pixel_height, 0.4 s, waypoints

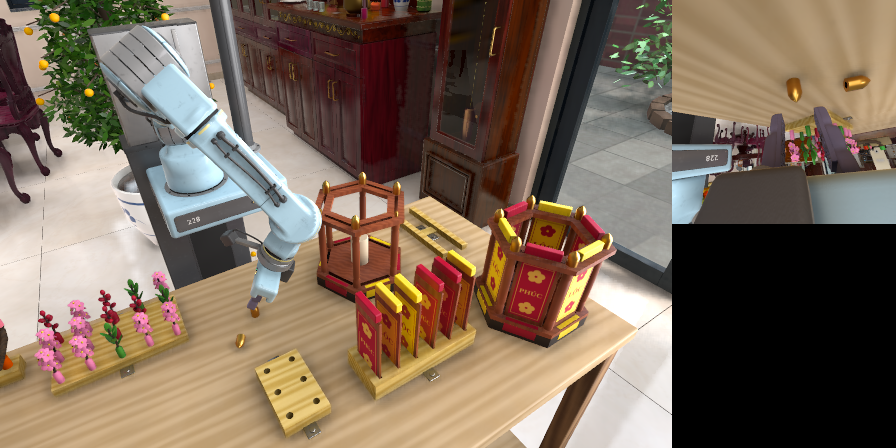R -183 561 593, -50 87 0, 0 0 -100, 31. Camera 615, -2 57 82, 100 4 0

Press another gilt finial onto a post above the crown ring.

R257304017500501500493
